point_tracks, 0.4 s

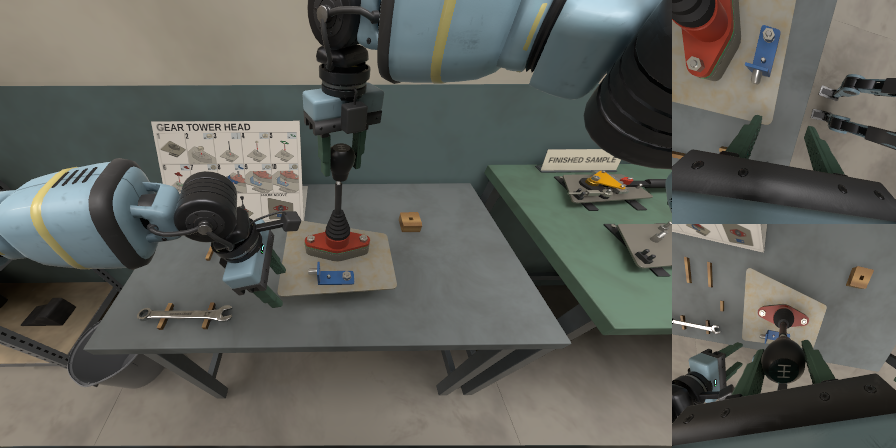R 9 -106 448, -2 70 71, 91 -29 31, 49. L -111 114 476, 26 66 71, 5 72 -69, 60. Base. Head 0 46. Camera 1336, 0 -70 -72
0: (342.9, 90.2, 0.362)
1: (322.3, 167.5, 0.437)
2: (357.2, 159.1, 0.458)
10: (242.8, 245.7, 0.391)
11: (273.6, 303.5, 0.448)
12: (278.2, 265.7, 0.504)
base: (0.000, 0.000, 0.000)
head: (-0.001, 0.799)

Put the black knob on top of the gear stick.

0: (340.2, 91.8, 0.370)
1: (322.4, 167.2, 0.446)
2: (354.2, 159.4, 0.465)
10: (242.8, 245.8, 0.391)
11: (273.6, 303.6, 0.448)
12: (278.1, 265.8, 0.504)
